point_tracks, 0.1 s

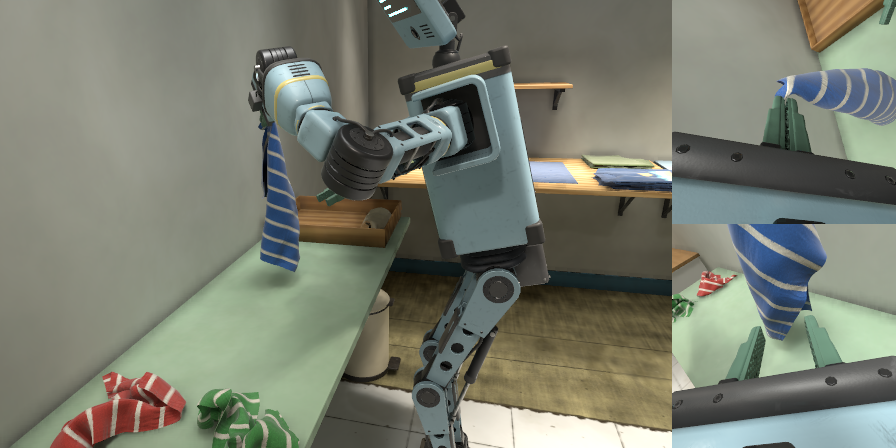R -27 -68 1298, -81 49 -32, -48 -24 85, 45. L -168 -247 1135, -25 31 92, 37 90 -20, 2. Base. Camera 548, -3 -95 -32
0: (360.0, 177.7, 1.336)
1: (330.6, 200.4, 1.270)
2: (319.5, 195.7, 1.326)
10: (270.7, 90.4, 1.025)
11: (265.8, 122.9, 1.133)
12: (262.7, 115.0, 1.137)
base: (0.000, 0.000, 0.000)

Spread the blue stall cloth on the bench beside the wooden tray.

0: (360.1, 177.7, 1.336)
1: (330.6, 200.5, 1.270)
2: (319.5, 195.7, 1.326)
10: (270.0, 92.0, 1.025)
11: (265.8, 122.8, 1.135)
12: (264.2, 115.2, 1.139)
